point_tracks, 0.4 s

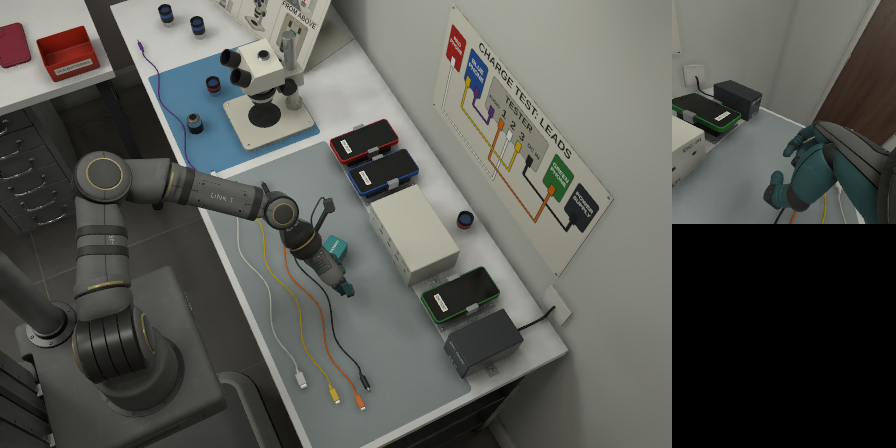R 22 113 1298, 42 33 85, 37 79 -49, 13, tips 14 22 90, 15 58 92, 5 37 63. Base. Camera 1300, 0 -50 -87
0: (320.1, 263.0, 1.196)
1: (343.1, 272.6, 1.306)
2: (349.3, 286.3, 1.290)
3: (0.014, 0.022, 0.090)
4: (0.015, 0.058, 0.092)
5: (0.005, 0.037, 0.063)
base: (0.000, 0.000, 0.000)

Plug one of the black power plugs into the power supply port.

0: (315.7, 263.5, 1.191)
1: (343.5, 280.9, 1.292)
2: (344.0, 296.1, 1.275)
3: (0.014, 0.021, 0.090)
